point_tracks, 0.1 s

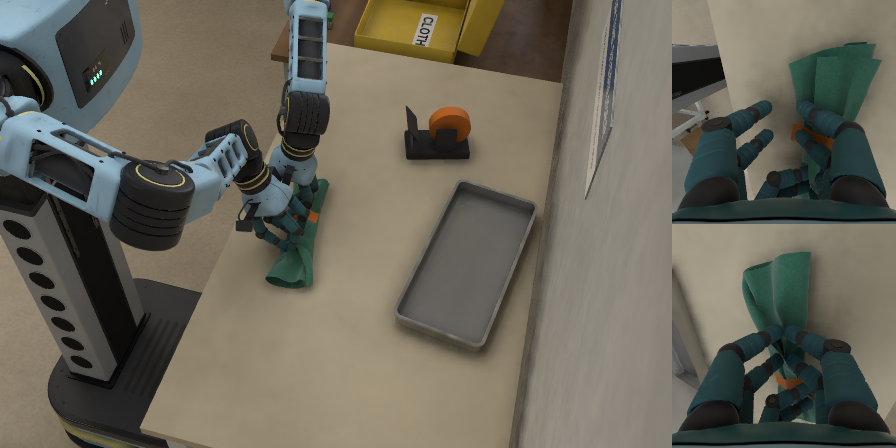R -79 23 1421, 40 68 61, -86 4 51, 0, tips 19 -8 131, 19 7 131, -19 8 131, -19 -7 131. L -96 -45 1489, -22 63 75, 95 32 1, 24, tips 19 20 131, 19 -20 131, -19 -20 131, -19 20 131. Base. Camera 1145, 0 -64 -77
0: (259.5, 188.0, 1.347)
1: (294.9, 235.8, 1.416)
2: (285.5, 236.2, 1.426)
3: (0.019, -0.008, 0.131)
4: (0.019, 0.007, 0.131)
5: (-0.019, 0.008, 0.131)
6: (-0.019, -0.007, 0.131)
10: (294.7, 154.3, 1.399)
11: (294.5, 202.6, 1.489)
12: (271.9, 195.1, 1.489)
13: (0.019, 0.020, 0.131)
14: (0.019, -0.020, 0.131)
15: (-0.019, -0.020, 0.131)
16: (-0.019, 0.020, 0.131)
base: (0.000, 0.000, 0.000)

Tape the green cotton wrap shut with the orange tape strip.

0: (259.5, 187.9, 1.348)
1: (295.0, 235.8, 1.416)
2: (285.4, 236.1, 1.426)
3: (0.019, 0.004, 0.125)
4: (0.019, -0.011, 0.121)
5: (-0.019, -0.011, 0.121)
6: (-0.019, 0.012, 0.121)
10: (294.4, 144.9, 1.393)
11: (295.2, 196.5, 1.479)
12: (272.4, 189.2, 1.480)
16: (-0.019, 0.021, 0.131)
